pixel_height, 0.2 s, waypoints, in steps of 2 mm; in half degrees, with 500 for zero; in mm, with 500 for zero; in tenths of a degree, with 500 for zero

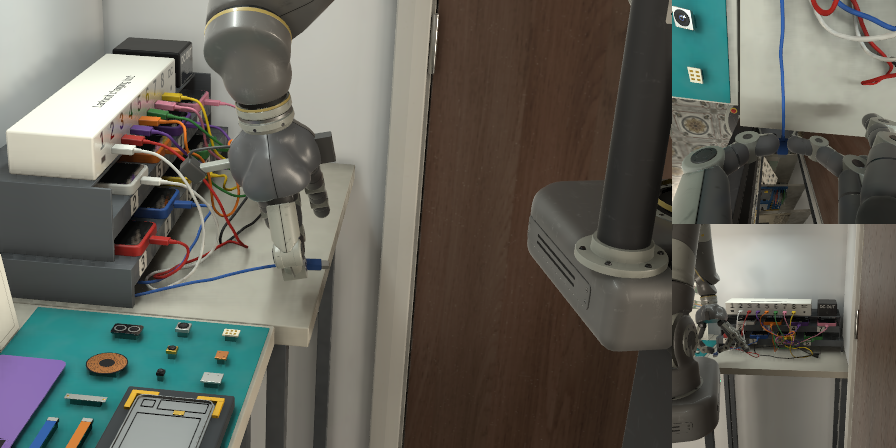R -23 516 1101, 20 97 11, -3 -11 99, 9, tips 0 -18 158, 30 107 170, 0 14 160, -30 113 167. Base. Camera 1415, 2 39 92, 100 -4 0

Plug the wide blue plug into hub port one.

R299256452501498500491t500507496i500497502m500490495r500495503 B500500500
